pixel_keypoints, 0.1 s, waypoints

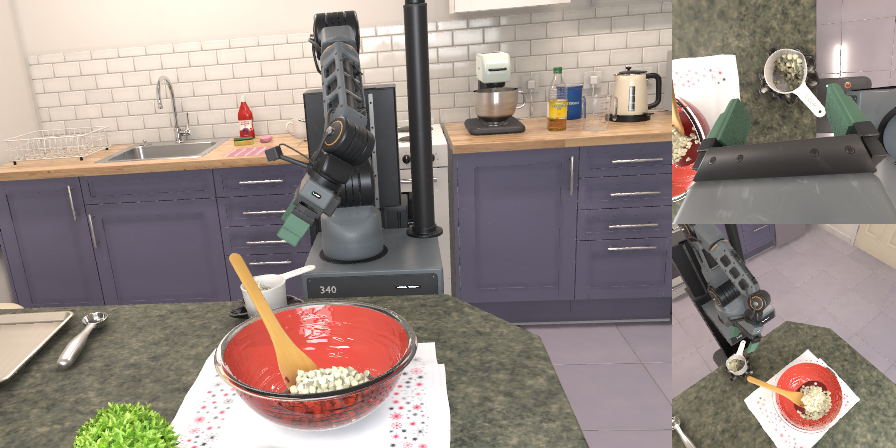R -82 5 1158, -55 80 24, -1 -29 96, 94. Camera 508, -8 -95 -29

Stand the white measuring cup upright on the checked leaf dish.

R489419499453514498457486498
